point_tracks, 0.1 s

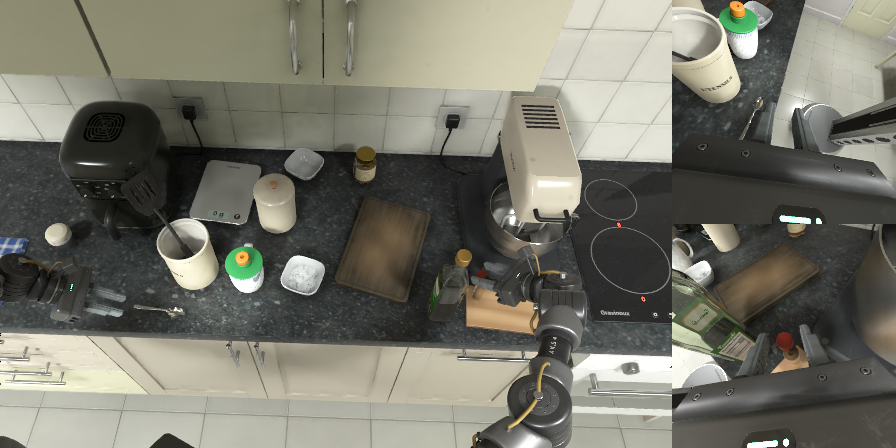R 357 120 1237, -57 -13 81, 70 -59 40, 44. L -478 177 1115, 73 35 58, 4 83 -55, 24. Base. Camera 1223, 2 -55 -84
0: (525.3, 283.7, 1.139)
1: (474.3, 281.0, 1.224)
2: (489.8, 264.3, 1.249)
10: (59.2, 289.0, 1.045)
11: (114.7, 313.4, 1.103)
12: (118.6, 294.7, 1.127)
base: (0.000, 0.000, 0.000)

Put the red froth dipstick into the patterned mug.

0: (525.3, 283.7, 1.140)
1: (479.2, 275.7, 1.232)
2: (485.0, 269.4, 1.242)
10: (59.1, 289.0, 1.045)
11: (114.6, 313.4, 1.103)
12: (118.5, 294.7, 1.127)
